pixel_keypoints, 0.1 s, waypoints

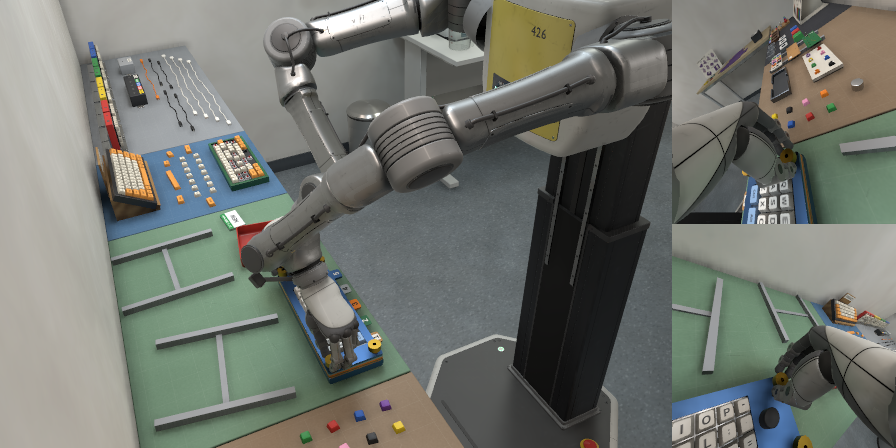R -117 98 1275, 6 82 57, -93 -16 34, 18, tips 16 33 134, 25 67 135, 7 68 135, -11 43 70. L -8 243 1054, 7 82 57, -62 -41 67, 18, tips 15 -32 134, 26 -66 135, 7 -66 135, -11 -44 70. Base. Camera 854, -7 -82 -57

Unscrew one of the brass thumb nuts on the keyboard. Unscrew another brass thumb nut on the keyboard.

R439498500451567503441564498t501513496i499494498m500494498r500500498 L490626500492693495498704505t501488497i499506498m499506497r500500499 B500500500
